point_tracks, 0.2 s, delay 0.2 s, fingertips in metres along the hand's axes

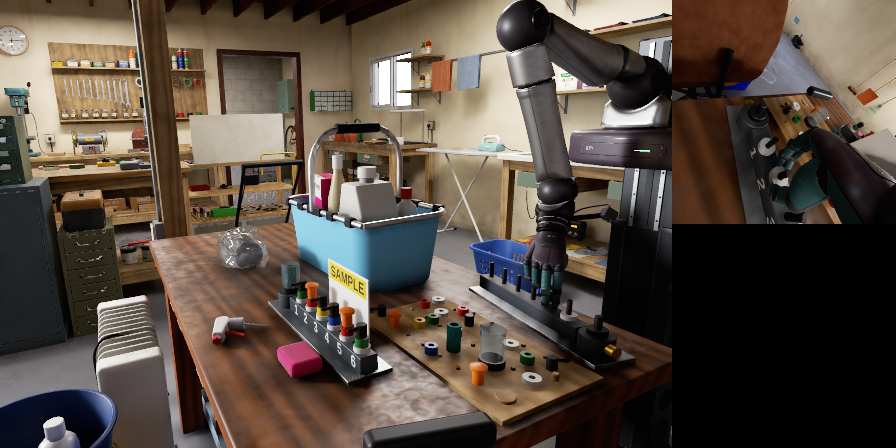R 443 155 930, 3 97 23, -51 21 -83, 23, tips 15 24 125, 23 60 126, 7 62 125, -10 43 56, -22 42 51. Base. Camera 435, -3 -97 -22
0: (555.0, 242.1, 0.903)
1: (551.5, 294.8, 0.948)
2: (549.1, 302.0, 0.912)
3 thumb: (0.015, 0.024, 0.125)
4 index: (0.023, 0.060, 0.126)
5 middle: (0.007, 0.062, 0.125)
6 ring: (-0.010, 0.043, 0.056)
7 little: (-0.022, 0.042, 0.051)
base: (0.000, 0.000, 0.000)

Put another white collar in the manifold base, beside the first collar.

0: (555.1, 244.9, 0.904)
1: (551.2, 298.7, 0.943)
2: (549.6, 303.5, 0.919)
3 thumb: (0.015, 0.027, 0.125)
4 index: (0.023, 0.058, 0.125)
5 middle: (0.007, 0.060, 0.125)
6 ring: (-0.010, 0.042, 0.056)
7 little: (-0.021, 0.042, 0.051)
